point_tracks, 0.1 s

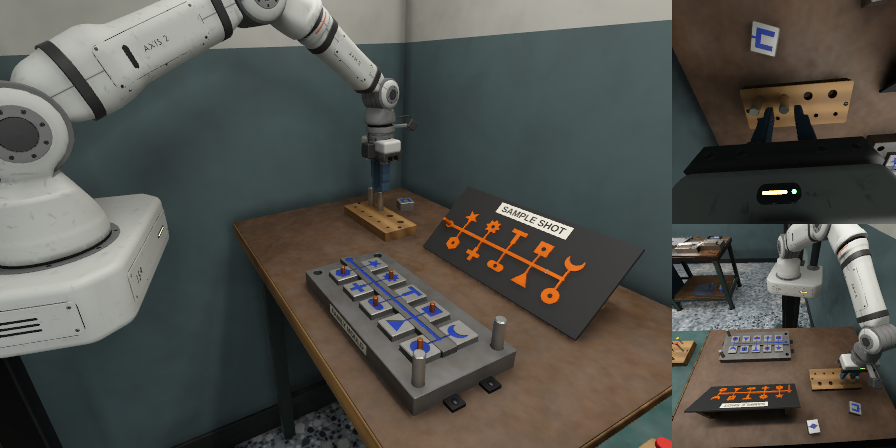R 114 -100 993, 5 92 40, 45 34 -83, 29. Base. Camera 400, -4 -92 -40
0: (379.4, 137.2, 0.945)
1: (374.3, 181.7, 1.013)
2: (384.6, 186.6, 0.973)
base: (0.000, 0.000, 0.000)

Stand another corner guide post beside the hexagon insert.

0: (379.4, 143.5, 0.951)
1: (374.4, 187.3, 1.019)
2: (384.6, 192.3, 0.979)
base: (0.000, 0.000, 0.001)
